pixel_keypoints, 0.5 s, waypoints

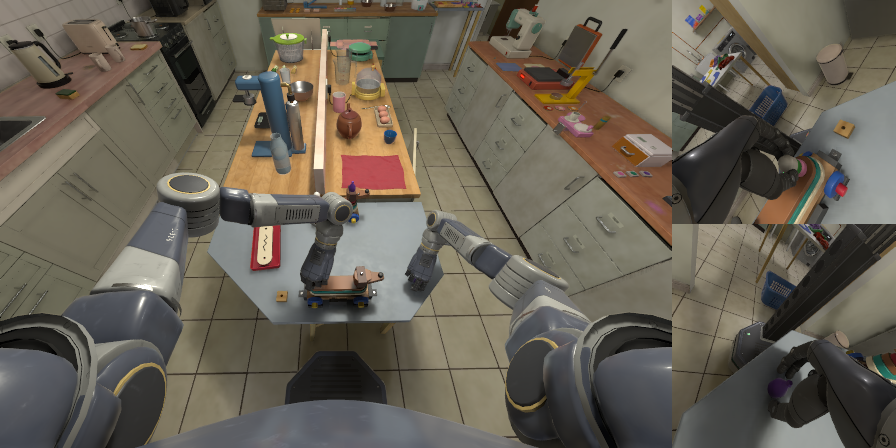R 296 202 808, 0 58 82, -42 74 -52, 38, tips 15 20 125, 24 74 125, 6 74 125, -10 41 66, -21 39 60. L -64 159 668, 0 58 81, 44 -73 52, 17, tips 17 -29 124, 24 -60 125, 6 -61 125, -10 -41 64, -21 -40 57. Base. Head 0 54. Camera 794, 0 -58 -82

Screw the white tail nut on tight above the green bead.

R592561499582574496580591503t500500500i500500500m500499500r500500500l500500500 L474551500481574491475581508t499474490i497515494m500511495r500500495l501499496 B500500500 E500500
